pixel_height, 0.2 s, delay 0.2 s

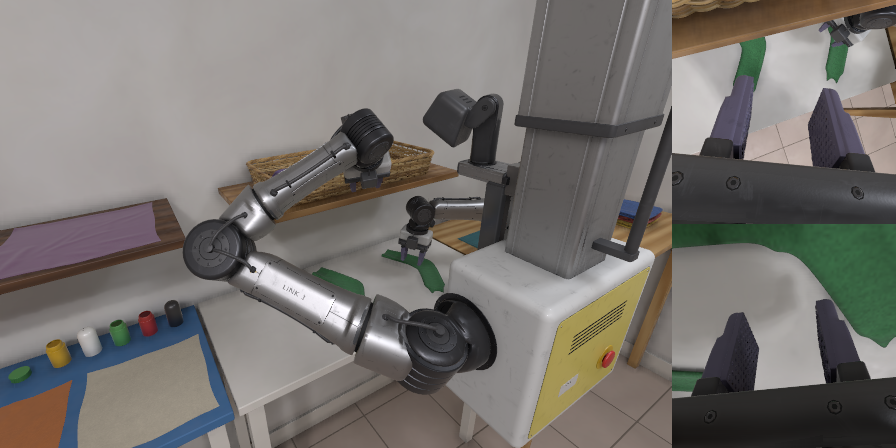R 229 602 1034, -8 100 5, 87 10 -48, 46. L 54 246 773, 2 70 71, 99 -11 7, 44. Base. Camera 664, -2 41 91, 100 4 0

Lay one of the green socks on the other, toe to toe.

R403250059498504496497 L362217328492531516497 B500500500
